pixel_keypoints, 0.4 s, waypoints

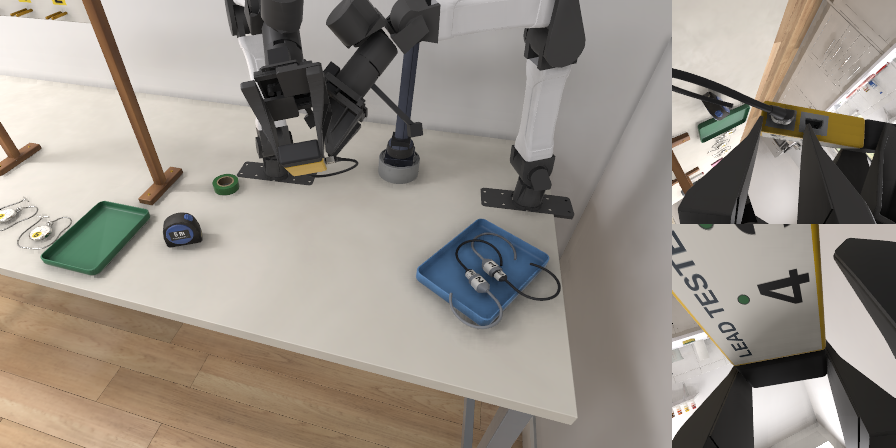R -52 -103 615, 14 93 -35, 98 -17 -7, 60. L -4 -124 706, -62 79 4, -7 -1 -100, 35. Camera 630, -2 -73 -68

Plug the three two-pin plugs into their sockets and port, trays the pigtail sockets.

R469354552455465612497458608 L573307446525399490526393488
